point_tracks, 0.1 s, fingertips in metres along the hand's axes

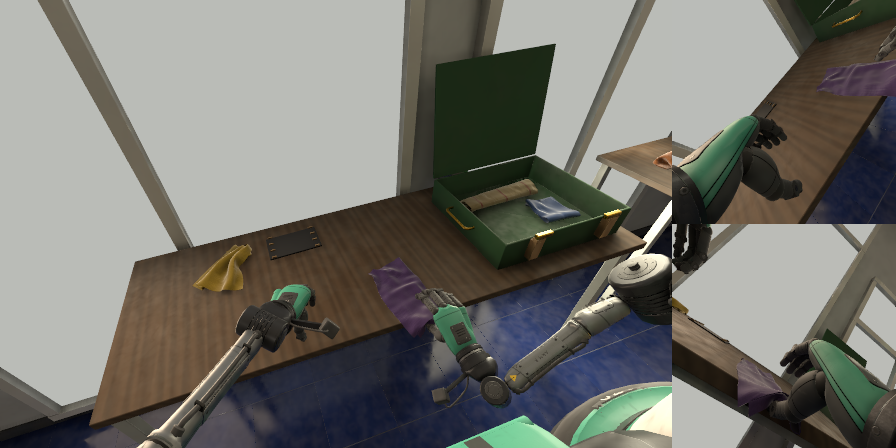R 217 210 771, -25 -8 97, -26 -96 -15, 53, tips 15 12 125, 21 82 126, 4 77 126, -12 78 122, -28 72 109. L -66 210 702, 11 65 75, -12 76 -64, 65, tips 15 -7 124, 21 -86 125, 4 -86 125, -12 -87 122, -28 -90 109. Base. Camera 700, -8 -77 -63
0: (453.5, 328.8, 0.655)
1: (426.7, 322.3, 0.776)
2: (420.4, 295.1, 0.766)
3 thumb: (0.015, 0.012, 0.125)
4 index: (0.021, 0.082, 0.126)
5 middle: (0.004, 0.077, 0.126)
6 ring: (-0.012, 0.078, 0.122)
7 little: (-0.028, 0.072, 0.109)
10: (294.5, 291.1, 0.612)
11: (301.7, 336.2, 0.675)
12: (308.8, 300.0, 0.729)
13 thumb: (0.015, -0.007, 0.124)
14 index: (0.021, -0.086, 0.125)
15 middle: (0.004, -0.086, 0.125)
16 ring: (-0.012, -0.087, 0.122)
17 little: (-0.028, -0.090, 0.109)
base: (0.000, 0.000, 0.000)

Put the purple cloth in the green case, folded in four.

0: (453.4, 330.3, 0.655)
1: (426.5, 322.5, 0.776)
2: (420.7, 298.2, 0.767)
3 thumb: (0.015, 0.017, 0.125)
4 index: (0.021, 0.078, 0.126)
5 middle: (0.004, 0.072, 0.126)
6 ring: (-0.012, 0.073, 0.122)
7 little: (-0.028, 0.067, 0.109)
10: (294.5, 291.1, 0.612)
11: (301.7, 336.1, 0.675)
12: (308.7, 300.0, 0.729)
13 thumb: (0.015, -0.006, 0.124)
